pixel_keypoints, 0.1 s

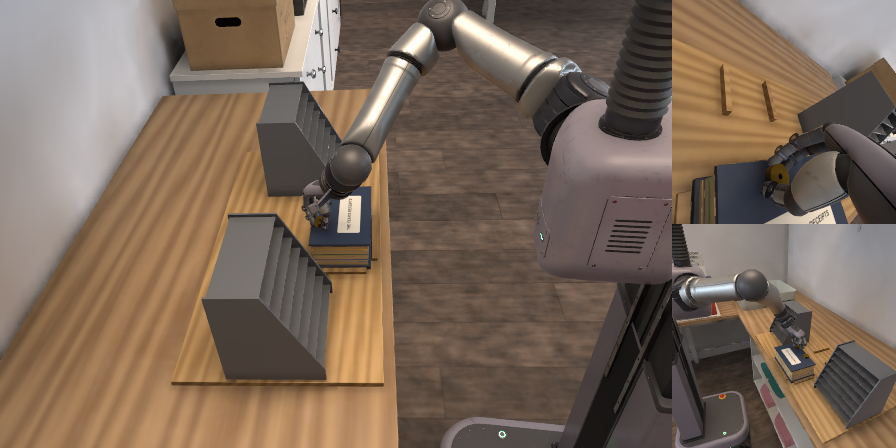R -34 -5 1116, 5 77 64, -61 -48 63, 15, tips 11 25 104, 21 50 105, 5 56 105, -9 36 47. Base. Camera 1561, -6 -77 -64

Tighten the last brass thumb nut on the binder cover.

R477420501485498505480490496t508526489i498490496m499484493r500499500 B500500500
